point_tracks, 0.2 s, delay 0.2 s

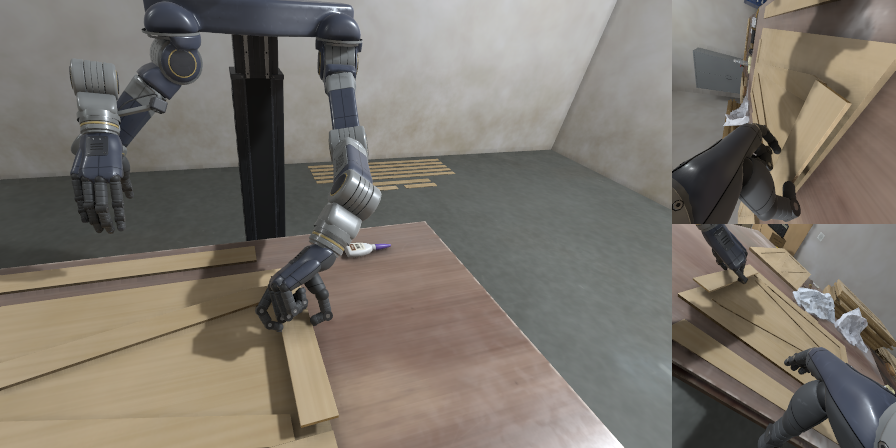R -408 -30 661, -7 82 56, 28 56 -78, 96, tips 15 -12 123, 21 106 124, 4 106 125, -13 107 122, -28 104 102. L -61 171 552, 10 99 0, 96 -10 27, 27, tips 16 -18 107, 16 -76 108, 6 -45 64, -11 -43 56, -22 -42 51. Camera 490, 7 -83 -56
0: (103.0, 147.9, 0.593)
1: (128.1, 192.4, 0.706)
2: (115.7, 224.1, 0.615)
3: (0.015, -0.012, 0.123)
4: (0.021, 0.106, 0.124)
5: (0.004, 0.106, 0.125)
6: (-0.013, 0.107, 0.122)
7: (-0.028, 0.104, 0.102)
10: (289.3, 255.0, 0.553)
11: (311.4, 326.8, 0.559)
12: (282.2, 332.2, 0.546)
13: (0.016, -0.018, 0.107)
14: (0.016, -0.076, 0.108)
15: (0.006, -0.045, 0.064)
16: (-0.011, -0.043, 0.056)
17: (-0.022, -0.042, 0.051)

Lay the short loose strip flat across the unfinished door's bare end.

0: (103.0, 147.9, 0.593)
1: (128.1, 192.5, 0.706)
2: (115.6, 224.1, 0.615)
10: (289.2, 264.1, 0.560)
11: (306.0, 335.2, 0.567)
12: (286.6, 338.9, 0.558)
13: (0.017, -0.031, 0.103)
14: (0.018, -0.063, 0.103)
17: (-0.021, -0.041, 0.052)
